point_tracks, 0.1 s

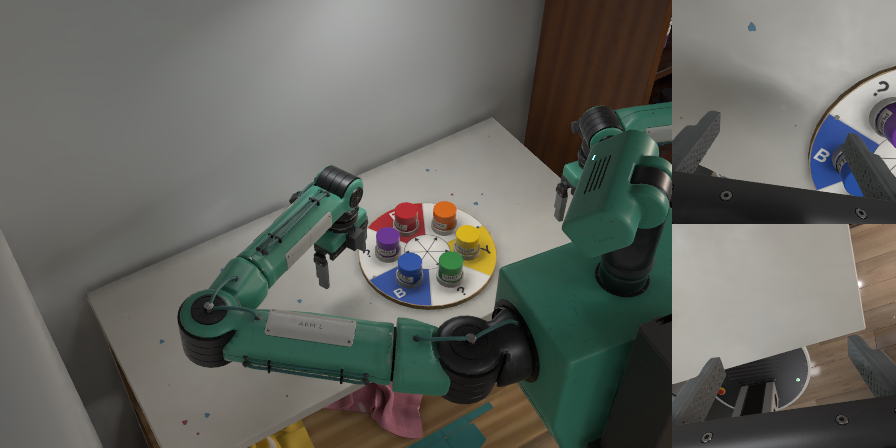R 518 -38 1848, 4 68 73, 92 -30 23, 110. L 14 78 1768, 5 68 73, 61 -60 52, 110. Base. Camera 1465, -4 -68 -73
0: (593.1, 162.7, 1.760)
1: (556.3, 214.2, 1.833)
2: (609.9, 195.6, 1.863)
10: (339.3, 221.0, 1.681)
11: (361.0, 242.2, 1.802)
12: (321.8, 282.7, 1.734)
base: (0.000, 0.000, 0.000)

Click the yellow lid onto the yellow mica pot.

done
